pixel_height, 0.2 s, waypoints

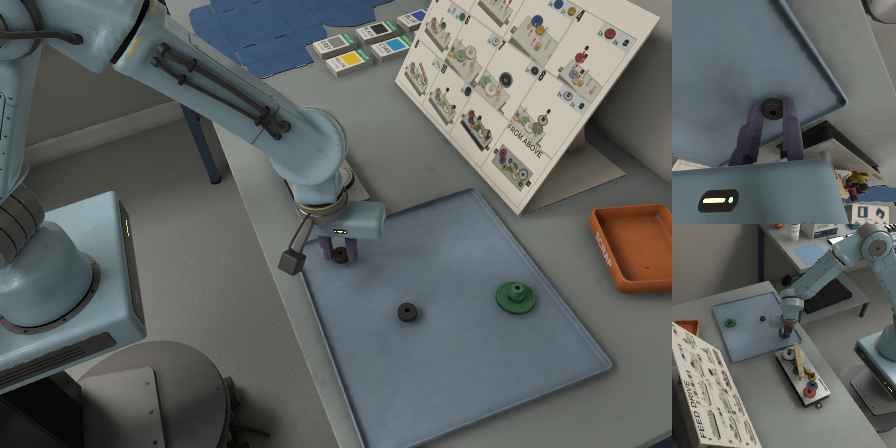R -75 565 475, 1 100 0, -98 1 20, 23. Base. Camera 589, -9 73 68, 99 12 0

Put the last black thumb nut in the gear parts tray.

R332252021500500500491 B500500500
